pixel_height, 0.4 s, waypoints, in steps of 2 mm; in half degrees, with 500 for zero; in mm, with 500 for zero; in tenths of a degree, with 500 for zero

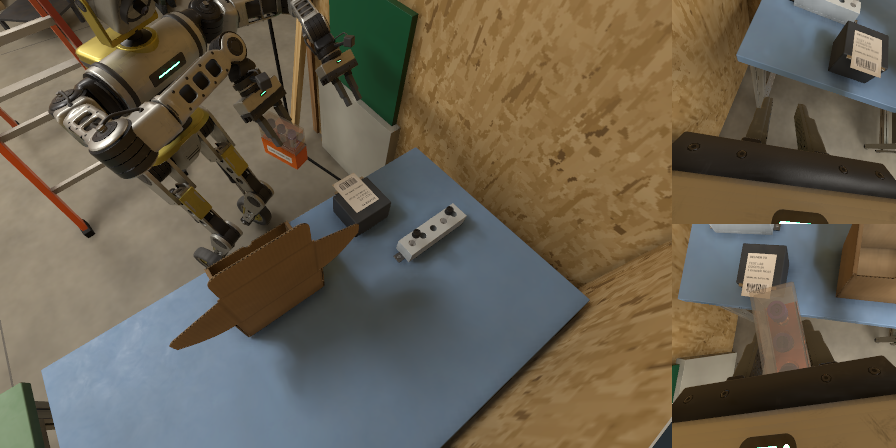R -128 574 583, 48 82 -33, -56 0 -83, 44. L 46 649 806, 49 68 -54, -74 0 -67, 29. Base. Camera 1656, 0 86 50, 100 1 0

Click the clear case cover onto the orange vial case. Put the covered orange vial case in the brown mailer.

R283134541500500500490 L352098503 B498500499
